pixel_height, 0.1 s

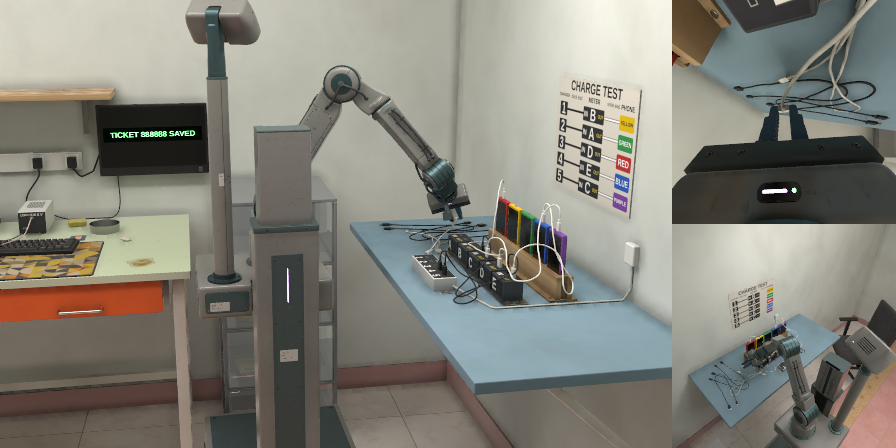R 346 588 2335, 32 68 65, -94 31 14, 15. Base. Camera 670, 0 25 97, 100 0 0

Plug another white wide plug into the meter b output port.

R456213095483486480485 B500500500
